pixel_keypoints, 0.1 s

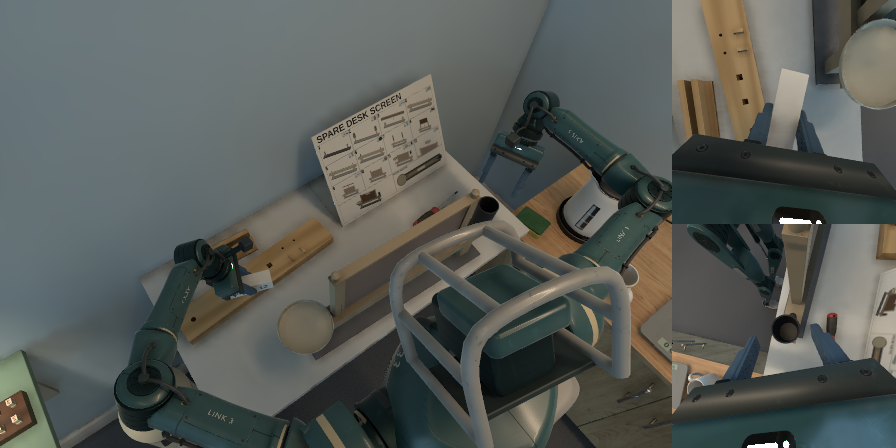R 401 -96 1158, -28 82 51, -85 -45 26, 72. L -208 143 1128, 38 37 84, 29 82 -49, 31. Base. Camera 1220, 0 -51 -86

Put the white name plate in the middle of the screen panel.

R684375500678452500644428500 L389531489420560498418550485 B500500500
